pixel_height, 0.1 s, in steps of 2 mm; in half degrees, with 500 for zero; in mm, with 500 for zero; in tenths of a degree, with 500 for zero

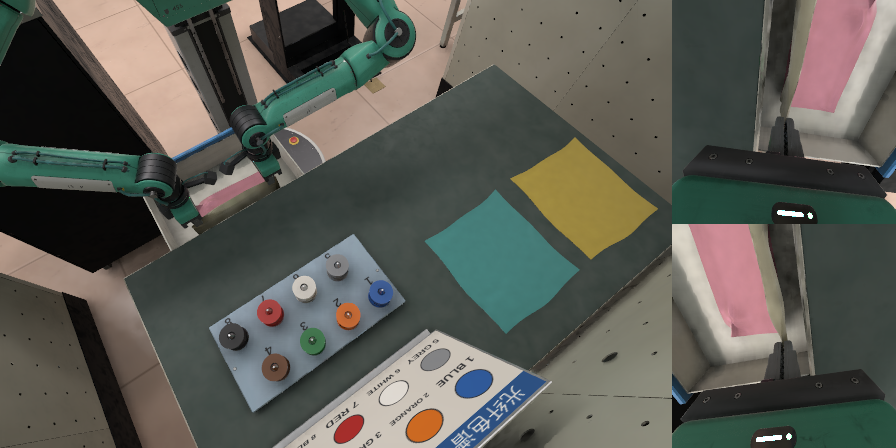R -376 806 388, 1 100 -1, 56 -1 -83, 3. L -197 806 512, 1 100 0, -56 1 83, 2. Base. Camera 1610, -2 91 42, 100 2 0

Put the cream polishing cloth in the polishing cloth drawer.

R197220391498500498501 L268179392498500498501 B500500500
